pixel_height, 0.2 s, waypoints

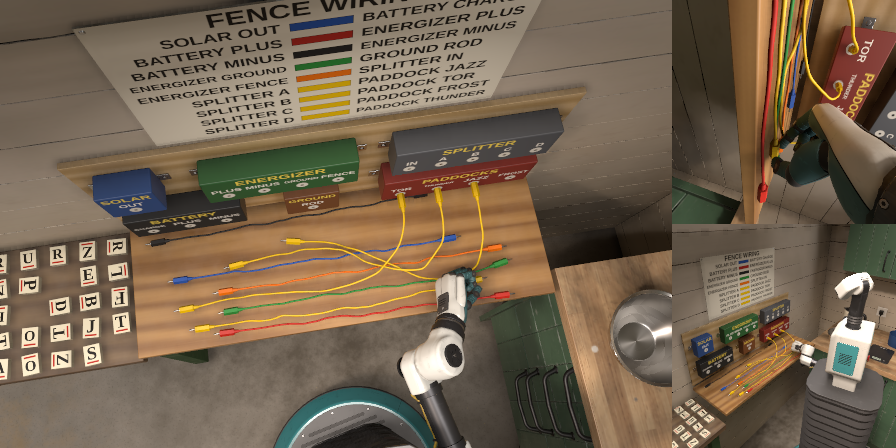R 290 1273 227, 76 53 37, -43 -2 90, 5, tips 15 33 124, 16 61 125, 6 44 74, -10 40 66, -21 39 59. Base. Camera 1293, 0 96 27, 100 0 0

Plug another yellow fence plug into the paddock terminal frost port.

R472283016500501500505t499497501i500503500m500500501r500499501l500500501 B500501500
